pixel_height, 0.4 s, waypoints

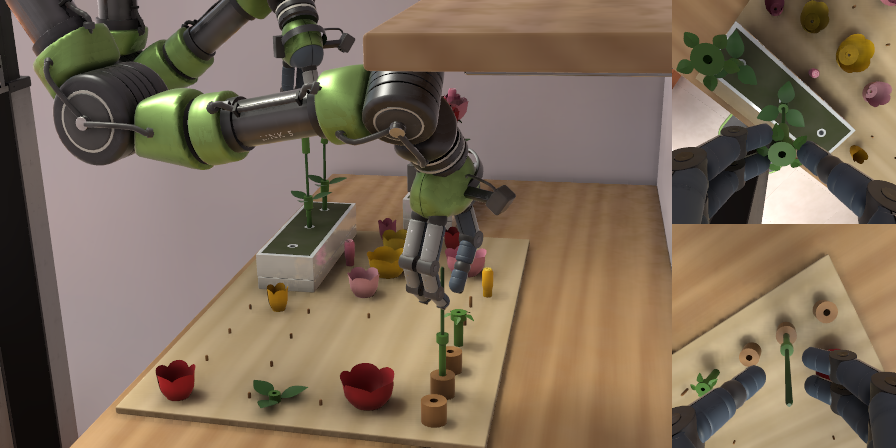R 105 404 972, 0 100 0, -66 0 -75, 27, tips 0 -22 145, 12 22 146, -12 22 146. L -58 316 1415, -1 100 1, 36 1 -93, 18, tips 0 19 145, 12 -16 147, -12 -17 147. Base. Camera 546, -1 32 95, 100 4 0

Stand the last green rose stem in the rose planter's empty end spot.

R445327092500500500494t500503500i500498500m500497500 L305143198500500500485t500496499i500504499m500502499 B500500500
